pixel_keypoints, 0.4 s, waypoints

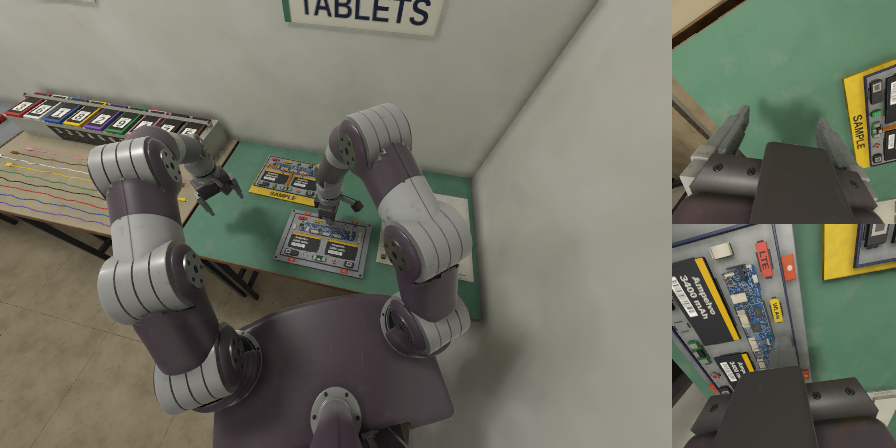R -18 -12 810, 0 53 85, 24 -83 51, 0. L -363 -71 785, 0 52 86, 75 -57 34, 94. Base. Camera 719, 0 -52 -85

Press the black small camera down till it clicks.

R494468515 L373429500404453500373481500 B500500500
